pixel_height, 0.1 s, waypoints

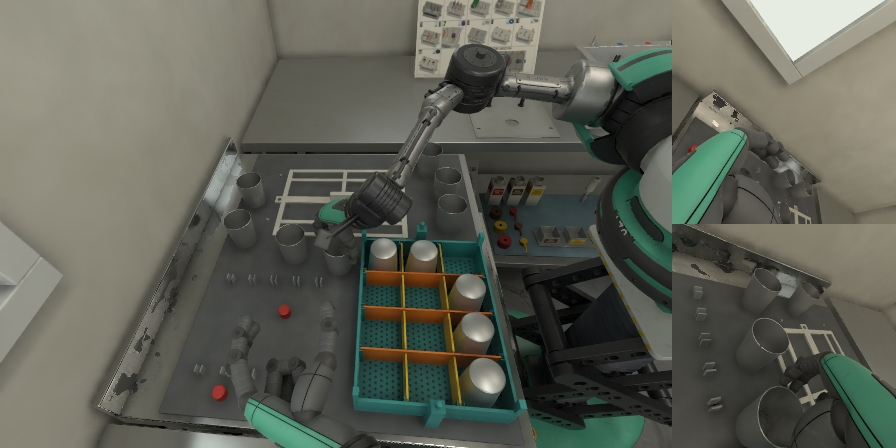R -33 546 430, 0 100 0, -65 0 76, 73, tips 15 4 124, 23 92 125, 7 91 125, -10 40 66, -21 39 60. L -75 339 167, -4 2 100, 96 -26 4, 75, tips 15 -2 125, 24 -91 125, 7 -92 125, -10 -41 66, -22 -39 59. Base. Camera 624, -5 74 67, 100 7 0

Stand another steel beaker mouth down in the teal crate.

R337246075500499500503t500498500i500501500m500500501r500500499l500500499 L286321285499499500501t500499500i500500500m500500500r500500499l500500500 B500499500
